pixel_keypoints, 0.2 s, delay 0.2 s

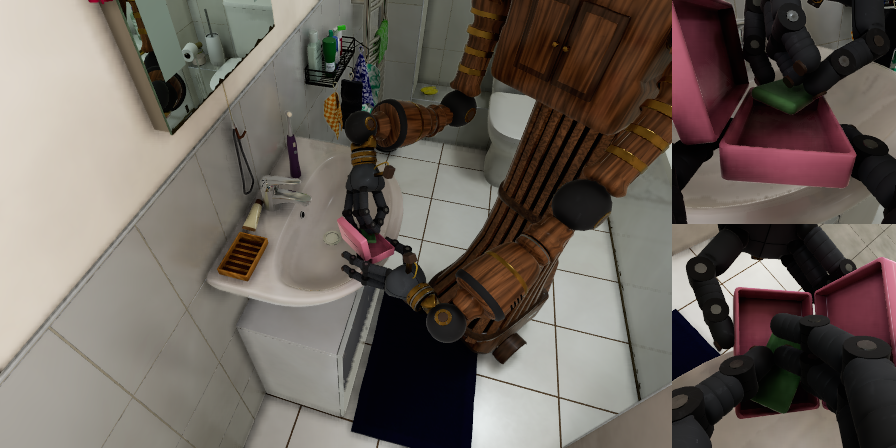R 79 9 929, 9 100 -2, -79 6 -60, 0, tips 0 -16 145, 23 1 146, 0 1 146, -23 18 147. L 91 60 933, -54 -58 61, 84 -37 40, 60, tips 0 41 145, 23 -78 145, 0 -37 146, -23 -78 145. Camera 818, -3 -66 -75

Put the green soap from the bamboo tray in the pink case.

R528436507536513508530514508t500503499i500500500m500499500r500496499 L571588500548529497527545503t500479496i500500500m500531492r500500500
